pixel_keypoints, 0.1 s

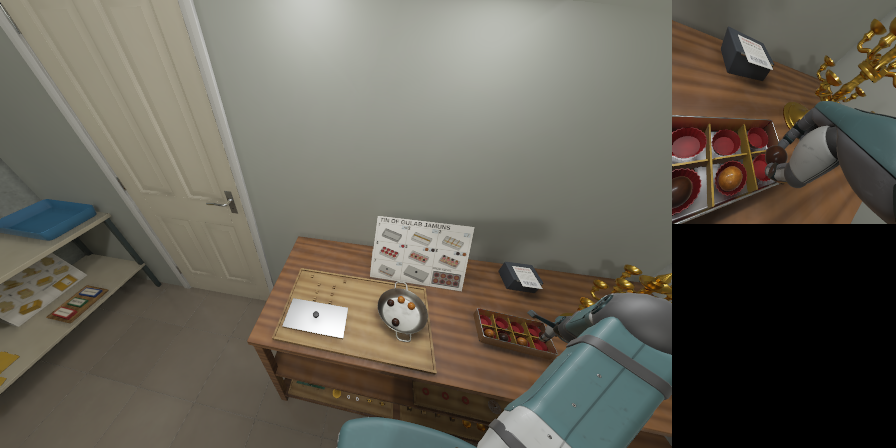R 736 389 784, 1 73 68, 87 -34 35, 14, tips 15 26 124, 15 66 125, 7 44 69. Base. Camera 890, 0 -78 -63

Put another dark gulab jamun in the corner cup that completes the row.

R737646499711670503714666496t501505499i501496499m500500500 B500500500
